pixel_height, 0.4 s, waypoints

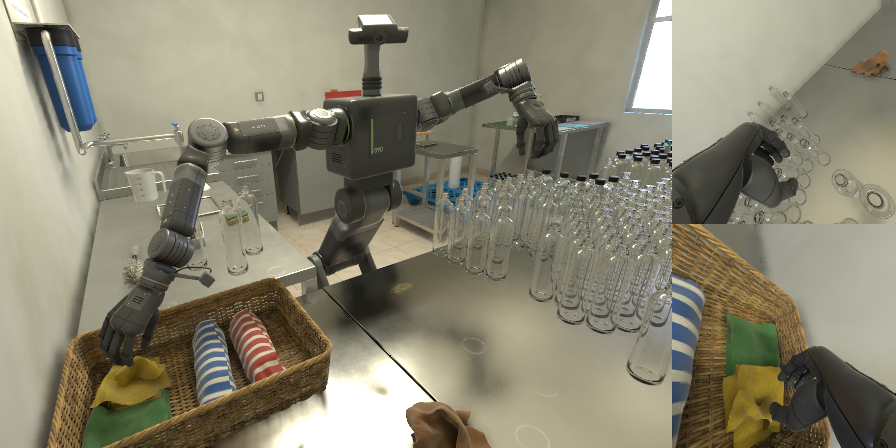R -434 505 582, -31 95 2, -22 -5 -97, 32, tips 15 23 124, 21 70 126, 4 70 126, -13 71 122, -27 73 109. L 520 211 979, 0 100 0, -33 0 94, 31, tips 15 -24 124, 21 -70 125, 4 -70 125, -12 -71 121, -27 -72 110. Base. Camera 604, -2 38 93, 100 4 0

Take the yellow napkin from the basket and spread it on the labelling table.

R152374025506491498502t500499500i500501500m500501500r500501500l500501500 L528151393500500500501t500500500i500501500r500500500l500500500 B500500500
